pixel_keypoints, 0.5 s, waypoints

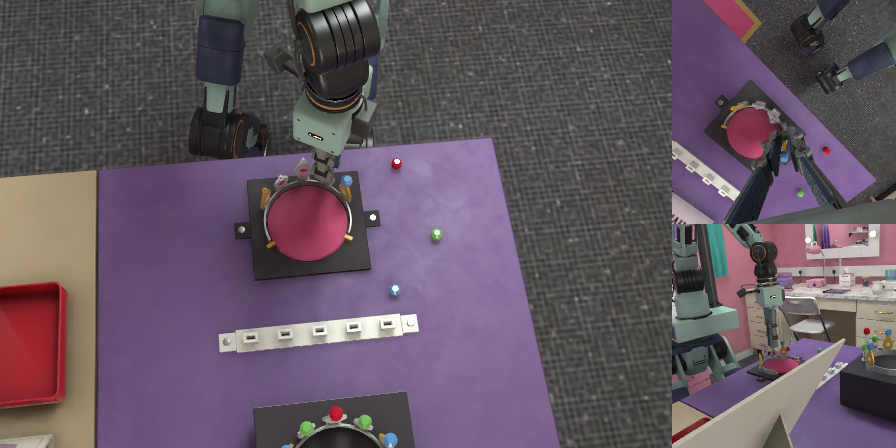R -10 -81 973, -4 38 92, 39 -84 36, 13. Camera 947, 4 -38 -93

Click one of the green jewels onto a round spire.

R495348513488424514494407509
